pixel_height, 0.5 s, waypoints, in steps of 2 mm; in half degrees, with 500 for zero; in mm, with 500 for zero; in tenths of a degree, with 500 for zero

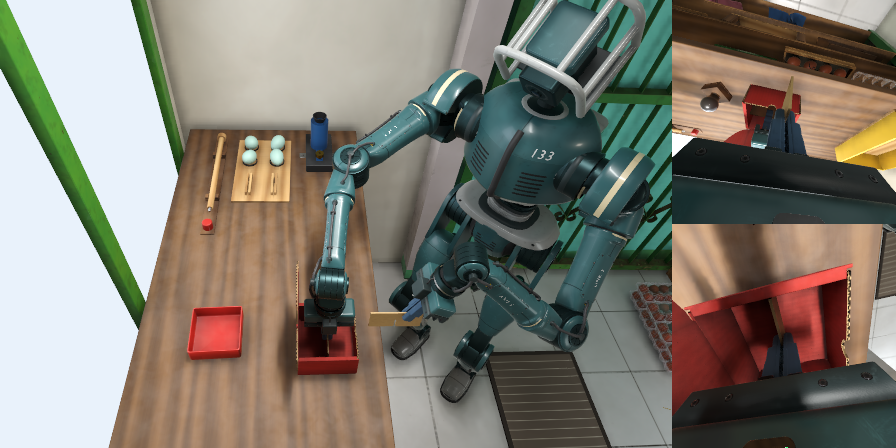R 29 1011 555, -1 100 0, 100 0 4, 2. L 201 884 537, -42 91 -1, 4 1 -100, 2. Base. Camera 1878, 4 74 67, 100 -5 0

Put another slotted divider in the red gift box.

R326333433500500500516 L408313497500500500498 B500500500
